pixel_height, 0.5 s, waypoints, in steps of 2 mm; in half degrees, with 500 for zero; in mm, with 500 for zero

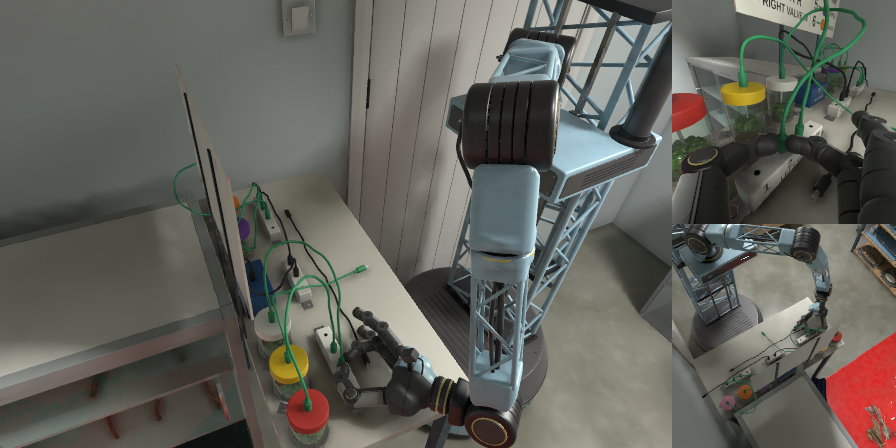R 24 778 479, -89 16 44, 44 1 90, 5, tips 0 -17 158, 30 94 176, 0 11 161, -30 99 175. Camera 1678, 1 67 74, 100 -1 0

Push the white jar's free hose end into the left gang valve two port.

R342364443500500499495t500517489i500500500m500474481r500500500
